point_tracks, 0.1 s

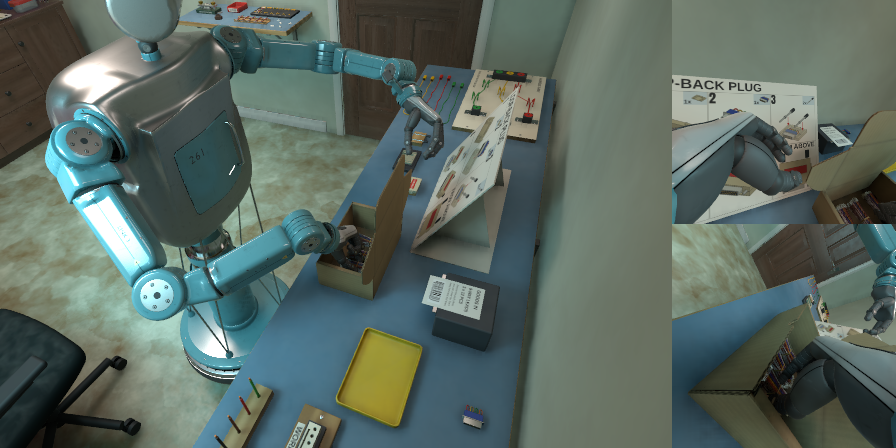R 49 92 959, 43 74 51, 40 -67 63, 9, tips 14 28 124, 16 60 125, 7 45 65. L 201 -178 985, -27 96 -3, -92 -24 32, 26, tips 15 -26 125, 21 -67 125, 4 -67 125. Base. Camera 783, -6 -70 -71
0: (334.1, 224.2, 0.897)
1: (353.5, 266.2, 0.949)
2: (358.0, 257.3, 0.968)
3: (0.014, 0.028, 0.124)
4: (0.016, 0.060, 0.125)
5: (0.007, 0.045, 0.065)
10: (430.1, 103.3, 0.989)
11: (408.2, 148.5, 0.993)
12: (426.6, 152.0, 0.978)
13: (0.015, -0.026, 0.125)
14: (0.021, -0.067, 0.125)
15: (0.004, -0.067, 0.125)
base: (0.000, 0.000, 0.000)

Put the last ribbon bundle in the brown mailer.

0: (334.4, 228.2, 0.906)
1: (354.3, 268.1, 0.961)
2: (357.4, 262.0, 0.974)
3: (0.015, 0.034, 0.123)
4: (0.017, 0.055, 0.124)
5: (0.007, 0.045, 0.064)
10: (430.0, 103.3, 0.989)
11: (408.1, 148.5, 0.993)
12: (426.5, 152.0, 0.978)
14: (0.021, -0.067, 0.126)
